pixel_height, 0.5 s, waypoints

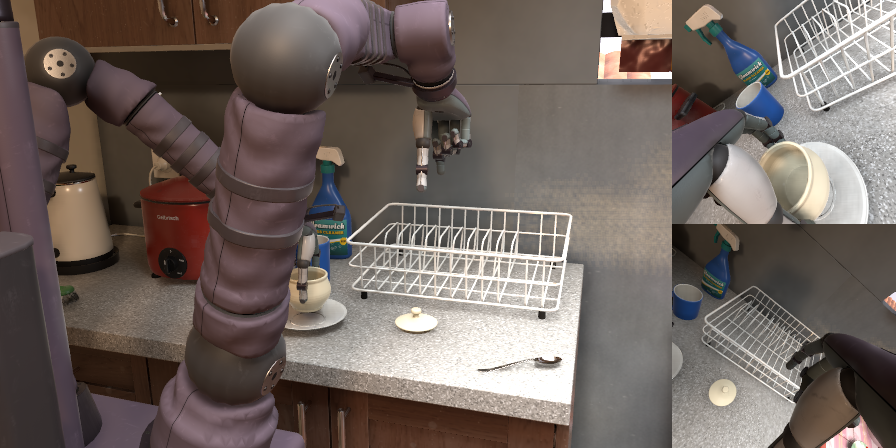R 143 238 1063, 0 100 0, 35 0 94, 82, tips 15 -25 137, 15 109 141, 6 35 80, -9 32 70, -22 32 63. L -71 470 1198, 0 100 0, -10 0 -100, 81, tips 15 5 140, 24 -91 141, 6 -91 140, -9 -36 58, -23 -35 52. Camera 545, -1 28 96, 100 3 0

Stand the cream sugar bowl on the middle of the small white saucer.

R431175307500500500501t500500500i500500500m500500500r500500500l500500501 L306296052500500500485t501483501i499508500m500508499r500500500l500500500
